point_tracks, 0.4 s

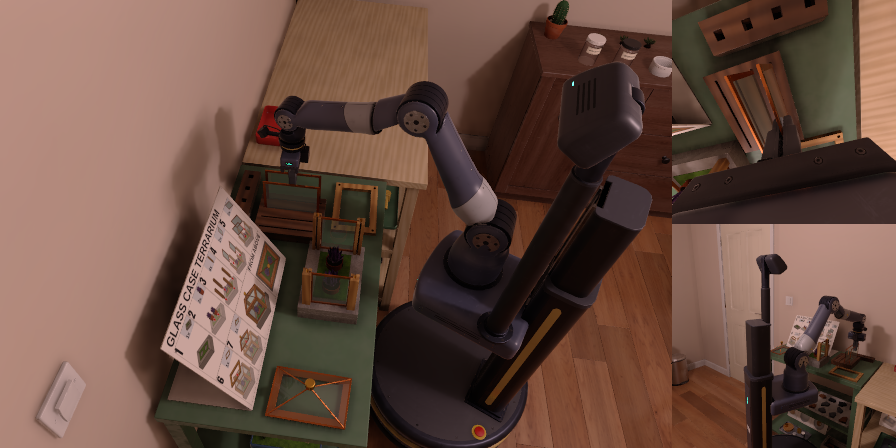R -121 -128 1431, -5 65 76, 10 -75 65, 3. Base. Camera 1143, 5 -64 -77
0: (291.2, 144.8, 1.340)
1: (291.3, 180.4, 1.423)
2: (292.6, 174.8, 1.438)
base: (0.000, 0.000, 0.000)

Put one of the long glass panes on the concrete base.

0: (291.3, 129.2, 1.302)
1: (291.4, 166.4, 1.386)
2: (292.2, 161.4, 1.399)
